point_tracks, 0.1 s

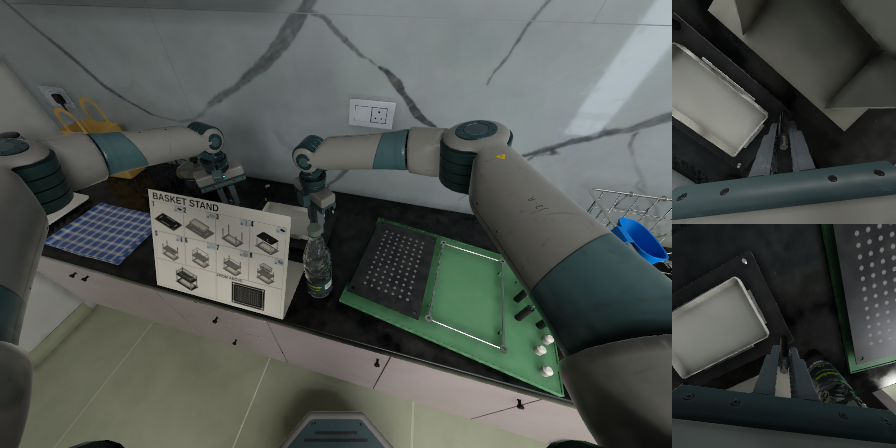R -60 13 764, 0 69 72, 65 55 -53, 17. L -339 -43 814, 0 69 72, -83 40 -39, 17. Base. Head 0 46. Camera 1529, 0 -69 -72
0: (313.7, 197.9, 0.677)
1: (312.6, 223.9, 0.773)
2: (319.7, 230.4, 0.754)
10: (221.9, 180.9, 0.727)
11: (228.4, 212.2, 0.807)
12: (239.2, 208.1, 0.821)
base: (0.000, 0.000, 0.000)
head: (-0.001, 0.801)

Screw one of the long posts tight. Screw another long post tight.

0: (313.6, 197.8, 0.677)
1: (316.0, 224.8, 0.771)
2: (316.1, 229.4, 0.757)
10: (221.5, 181.0, 0.728)
11: (230.7, 210.1, 0.815)
12: (236.6, 210.2, 0.814)
head: (-0.003, 0.801)
